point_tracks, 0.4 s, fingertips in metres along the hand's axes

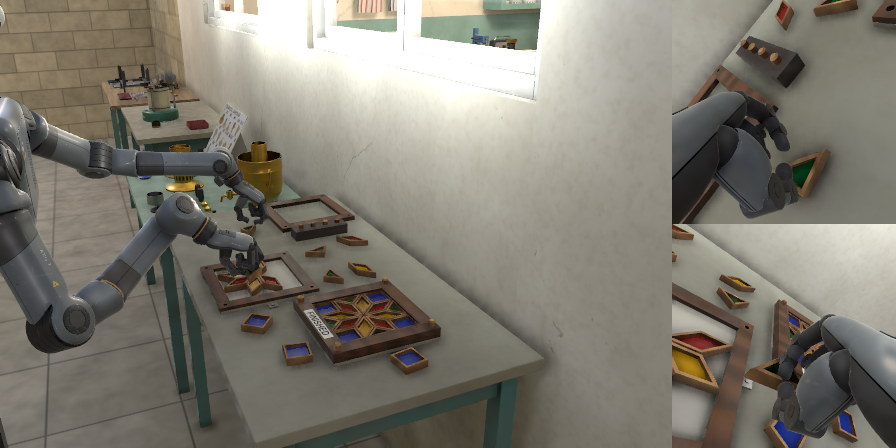R -206 117 1424, 21 90 39, 97 -25 5, 0, tips 17 37 108, 25 54 109, 6 45 63, -14 43 56. L -265 -3 1908, -10 93 36, -99 -6 -12, 4, tips 17 -32 108, 25 -61 109, 6 -43 75, -13 -40 67. Base. Camera 1547, -2 -93 -37
0: (232.6, 226.9, 1.378)
1: (242.6, 273.9, 1.424)
2: (250.9, 271.8, 1.425)
3 thumb: (0.017, 0.037, 0.108)
4 index: (0.025, 0.054, 0.109)
5 middle: (0.006, 0.045, 0.063)
6 ring: (-0.014, 0.043, 0.056)
10: (252.6, 185.7, 1.865)
11: (246.7, 221.9, 1.906)
12: (254.4, 222.3, 1.909)
13 thumb: (0.017, -0.032, 0.108)
14 index: (0.025, -0.061, 0.109)
15 middle: (0.006, -0.043, 0.075)
16 ring: (-0.013, -0.040, 0.067)
base: (0.000, 0.000, 0.000)

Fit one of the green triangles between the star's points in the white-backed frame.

0: (211.2, 216.2, 1.461)
1: (220.8, 261.0, 1.507)
2: (228.7, 259.0, 1.508)
3 thumb: (0.018, 0.043, 0.105)
4 index: (0.024, 0.048, 0.106)
6 ring: (-0.013, 0.043, 0.056)
10: (252.7, 185.8, 1.865)
11: (246.8, 221.9, 1.906)
12: (254.5, 222.4, 1.909)
